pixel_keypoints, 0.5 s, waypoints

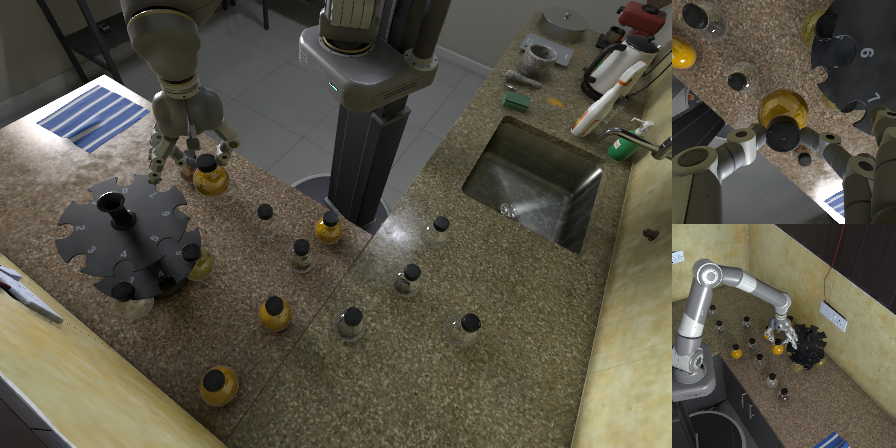R -269 -133 724, -11 51 86, -96 16 -21, 33, tips 0 -30 176, 30 99 175, 0 26 178, -30 99 175. Camera 840, 10 -54 -83

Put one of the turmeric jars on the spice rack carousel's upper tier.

R322340522350405514331404525t500515496i500500500m500478492r500500500
